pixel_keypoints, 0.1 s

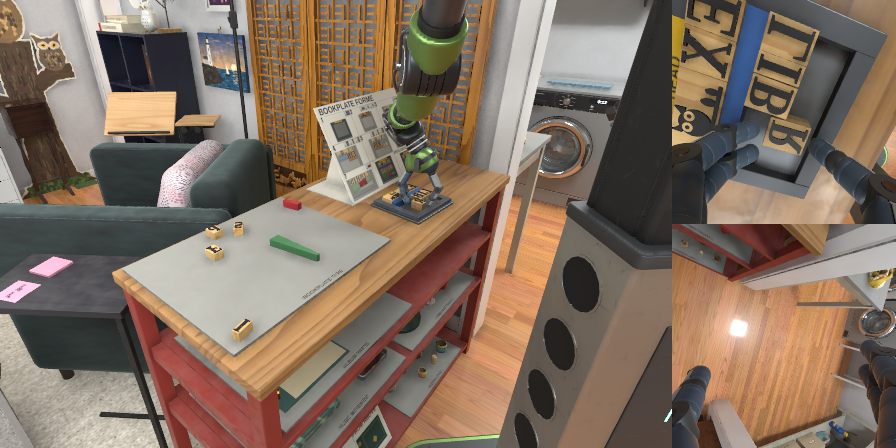R 689 -182 961, 15 40 91, 18 -91 37, 126, tips 0 -75 146, 12 74 147, -12 74 147. L 235 -70 1144, 1 88 47, 87 23 -45, 43, tips 0 30 145, 12 -29 147, -12 -29 146. Base. Camera 527, 0 -88 -48

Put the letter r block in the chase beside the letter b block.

R812338500i500500500m500500500 L589404488592467497568457495t500500500i500500500m500500500 B500500500
